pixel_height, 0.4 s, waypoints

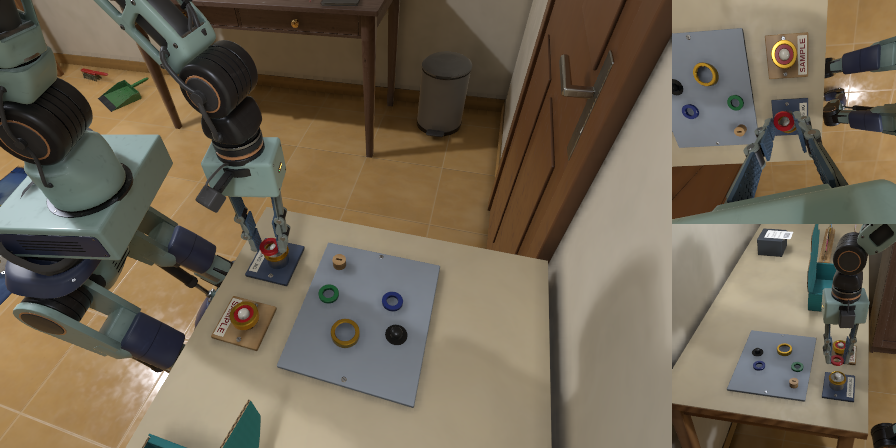R -146 509 430, 1 100 -1, -99 1 11, 33. Camera 600, -5 74 67, 100 7 0

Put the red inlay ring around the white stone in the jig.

R266237090500500500493
